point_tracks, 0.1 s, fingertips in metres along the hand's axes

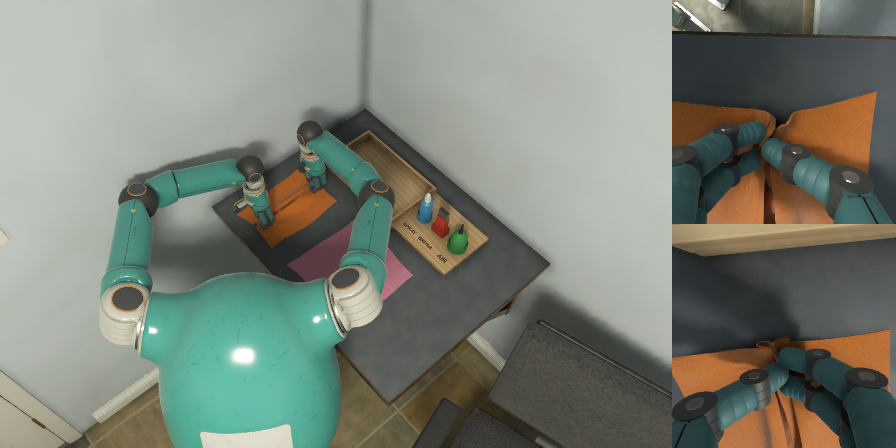R -67 -117 1920, 1 55 83, 61 65 -45, 0, tips 0 -5 142, 12 4 144, -12 3 144. L -222 -16 1853, 2 55 83, -62 -65 44, 0, tips 0 -7 141, 12 -21 145, -12 -21 146. Base. Camera 1550, -2 -55 -83
0: (311.0, 159.2, 1.820)
1: (310.9, 182.4, 1.924)
2: (314.8, 186.5, 1.915)
3 thumb: (0.000, -0.005, 0.142)
4 index: (0.012, 0.004, 0.144)
5 middle: (-0.012, 0.003, 0.144)
10: (254.6, 193.3, 1.753)
11: (257.7, 215.2, 1.857)
12: (261.5, 219.6, 1.848)
13 thumb: (0.000, -0.007, 0.141)
14 index: (0.012, -0.021, 0.145)
15 middle: (-0.012, -0.021, 0.146)
base: (0.000, 0.000, 0.000)

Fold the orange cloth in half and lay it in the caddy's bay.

0: (310.9, 158.3, 1.817)
1: (310.8, 181.5, 1.921)
2: (314.7, 185.7, 1.912)
3 thumb: (0.000, 0.005, 0.136)
4 index: (0.012, -0.003, 0.140)
5 middle: (-0.012, -0.005, 0.140)
10: (254.6, 192.9, 1.751)
11: (257.6, 214.9, 1.856)
12: (261.5, 219.4, 1.847)
13 thumb: (0.000, -0.018, 0.134)
14 index: (0.012, -0.010, 0.141)
15 middle: (-0.012, -0.006, 0.141)
